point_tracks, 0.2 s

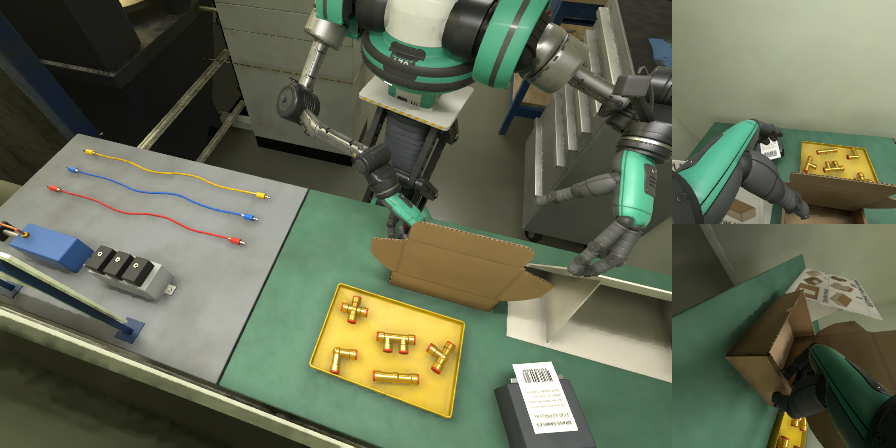R 156 51 820, -15 89 43, 95 25 -19, 4, tips 15 32 125, 16 59 126, 6 43 74, -10 41 66, -21 40 59. L 335 13 506, -52 50 69, -12 -85 52, 96, tips 15 12 123, 21 -106 124, 4 -106 125, -13 -107 122, -28 -104 102. Base. Camera 783, -3 -55 -84
0: (411.4, 198.4, 0.769)
1: (394.5, 242.9, 0.823)
2: (404.4, 245.5, 0.818)
3: (0.015, 0.032, 0.125)
4: (0.016, 0.059, 0.126)
5: (0.006, 0.043, 0.074)
6: (-0.010, 0.041, 0.066)
7: (-0.021, 0.040, 0.059)
10: (653.4, 185.4, 0.423)
11: (542.3, 199.8, 0.536)
12: (578.1, 266.9, 0.476)
13: (0.015, 0.012, 0.123)
14: (0.021, -0.106, 0.124)
15: (0.004, -0.106, 0.125)
16: (-0.013, -0.107, 0.122)
17: (-0.028, -0.104, 0.102)
base: (0.000, 0.000, 0.000)

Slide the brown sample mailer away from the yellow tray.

0: (406.0, 196.2, 0.771)
1: (390.4, 240.9, 0.824)
2: (398.5, 243.0, 0.820)
3: (0.016, 0.044, 0.121)
4: (0.019, 0.043, 0.121)
5: (0.006, 0.043, 0.072)
6: (-0.010, 0.041, 0.064)
7: (-0.021, 0.040, 0.058)
10: (653.4, 185.1, 0.423)
11: (542.2, 199.7, 0.536)
12: (578.1, 266.7, 0.476)
